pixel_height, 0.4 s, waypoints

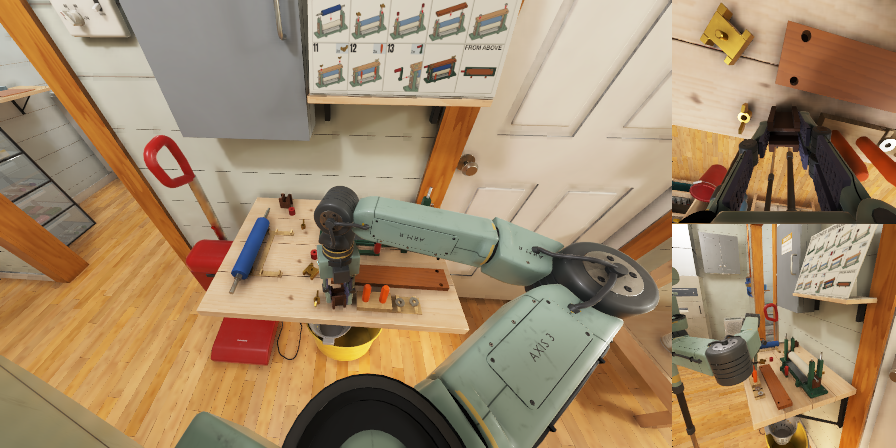R 5 502 282, 1 99 -11, 99 1 16, 33. Base. Head 21 43. Camera 539, 0 69 73, 100 0 0

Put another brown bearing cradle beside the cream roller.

R337276129503449505492 B500500500 E499499
